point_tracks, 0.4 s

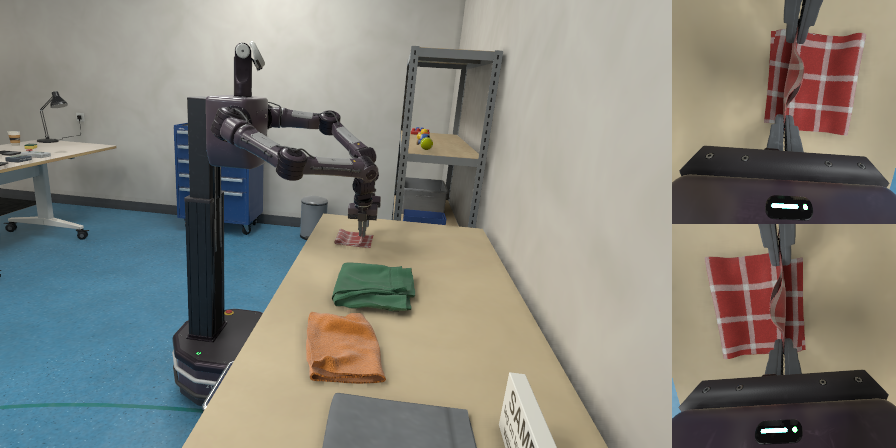R 104 35 1825, 0 86 51, 99 7 -12, 2. L 126 1 1937, -6 100 5, -99 -6 13, 2. Base. Camera 1417, 6 -95 -29
0: (362.0, 205.2, 1.765)
1: (358.4, 231.8, 1.827)
2: (364.0, 232.2, 1.824)
10: (366.6, 194.7, 1.931)
11: (362.3, 223.1, 1.939)
12: (367.6, 223.4, 1.936)
base: (0.000, 0.000, 0.000)

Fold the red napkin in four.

0: (363.2, 206.6, 1.766)
1: (359.1, 233.0, 1.828)
2: (364.1, 233.5, 1.826)
10: (367.7, 196.1, 1.932)
11: (362.8, 224.4, 1.940)
12: (367.6, 224.8, 1.937)
